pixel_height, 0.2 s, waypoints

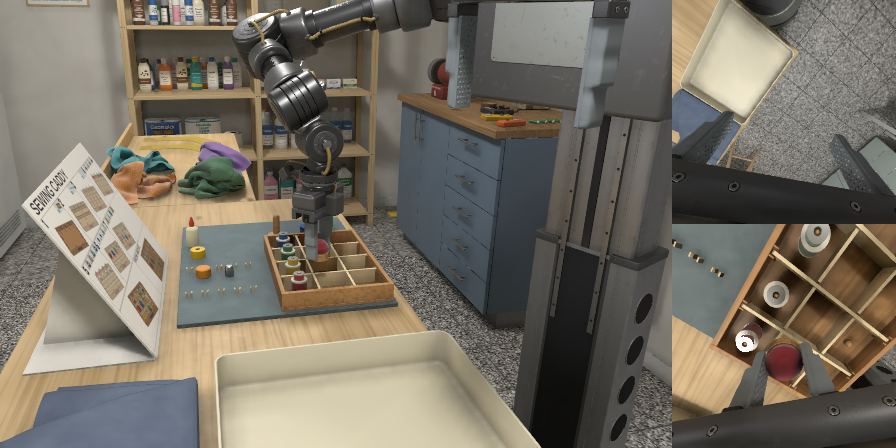R -29 408 1001, 0 100 0, 49 0 87, 36. L 144 59 457, 0 100 0, 60 0 -80, 110. Base. Camera 505, 0 34 94, 100 -1 0

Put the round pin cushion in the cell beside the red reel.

R330260079500500500464 L517100446 B500500500
